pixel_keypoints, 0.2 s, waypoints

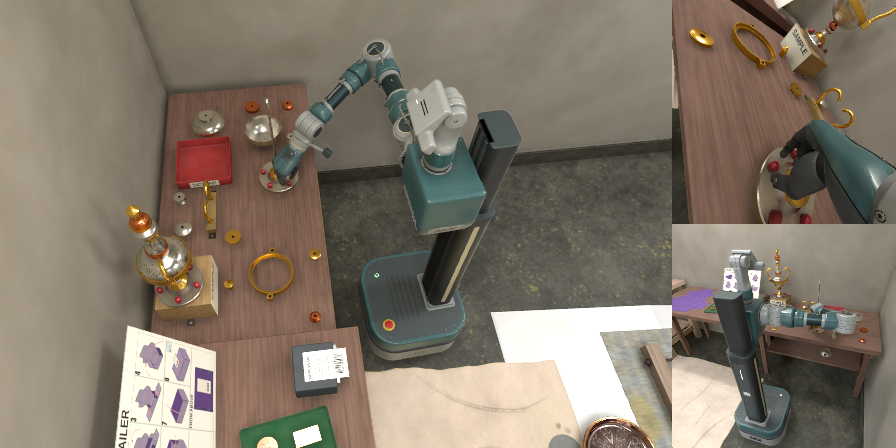R -165 -152 1726, -11 44 89, -68 63 -39, 12, tips 15 28 124, 15 67 126, 7 44 69, -10 41 63, -22 40 57. Base. Camera 2165, 0 -52 -86

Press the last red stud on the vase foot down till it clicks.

R452403498454428497449434499t500500500i500500500m500500501r500500502l500500502 B500500500
